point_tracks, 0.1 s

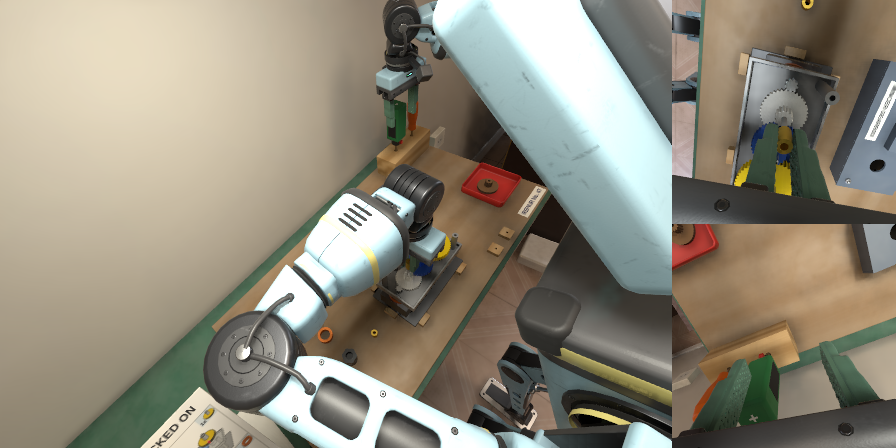R 162 -270 753, 17 62 77, -77 57 -29, 64. L 150 79 621, 17 61 78, -73 -45 51, 13. Base. Camera 706, -17 -61 -78
0: (400.2, 64.5, 0.661)
1: (412.3, 106.1, 0.765)
2: (388.1, 121.9, 0.741)
10: (409.9, 226.8, 0.528)
11: (401.5, 257.6, 0.630)
12: (415.2, 265.9, 0.613)
base: (0.000, 0.000, 0.000)

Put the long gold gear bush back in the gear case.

0: (394.6, 51.0, 0.684)
1: (406.0, 92.3, 0.790)
2: (384.6, 108.4, 0.763)
10: (409.4, 227.1, 0.528)
11: (403.9, 259.5, 0.626)
12: (412.2, 264.6, 0.616)
